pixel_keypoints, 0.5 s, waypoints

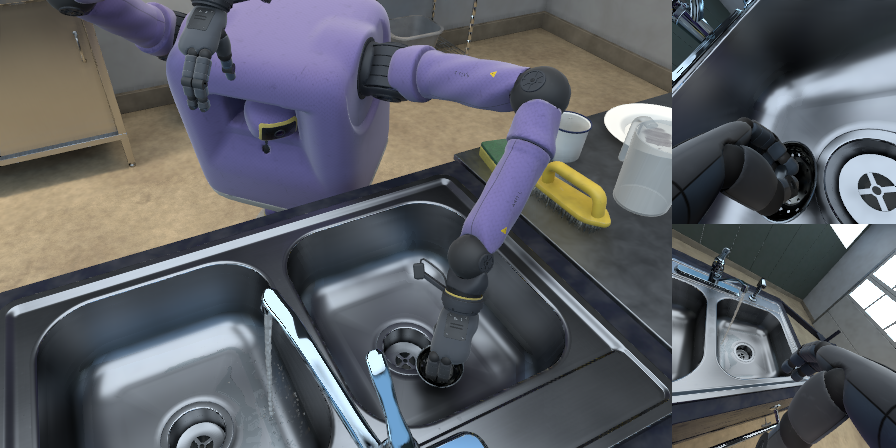R -194 -220 835, 0 74 67, -34 63 -70, 83, tips 17 -11 104, 26 92 107, 7 92 107. L 176 239 885, 5 69 72, 30 -70 65, 0, tips 18 -33 104, 26 -47 105, 7 -47 105. Camera 1027, 0 -75 -67

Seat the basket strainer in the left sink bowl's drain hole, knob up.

R366181500 L609649500t500488496i500509496m500504499
